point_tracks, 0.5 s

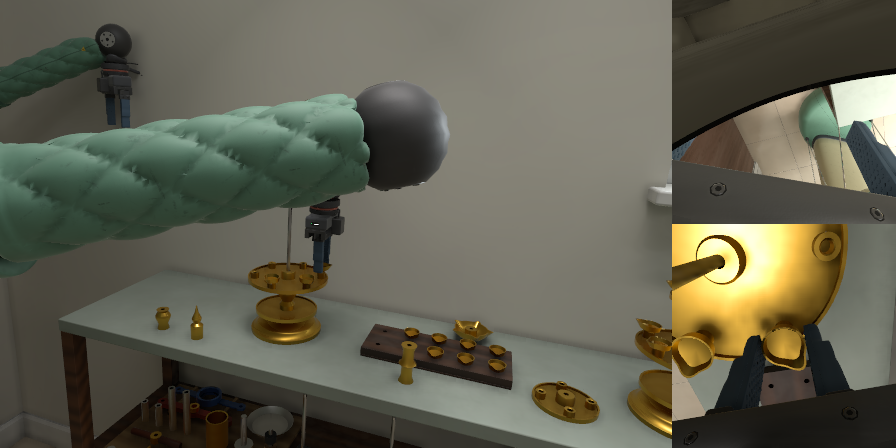R -33 91 1043, -5 97 24, 29 -22 93, 33. L -601 -282 1273, -6 97 24, 66 22 -72, 110. Base. Camera 500, 6 -97 -24
0: (322.8, 211.6, 1.014)
1: (316.5, 266.9, 1.019)
2: (324.0, 259.9, 1.068)
10: (114.8, 75.4, 1.244)
11: (125.2, 122.4, 1.226)
12: (110.0, 119.6, 1.319)
base: (0.000, 0.000, 0.000)

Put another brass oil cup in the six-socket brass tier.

0: (322.8, 213.5, 1.016)
1: (319.0, 266.4, 1.036)
2: (321.8, 263.7, 1.054)
10: (114.8, 75.4, 1.244)
11: (125.1, 122.4, 1.226)
12: (110.0, 119.6, 1.320)
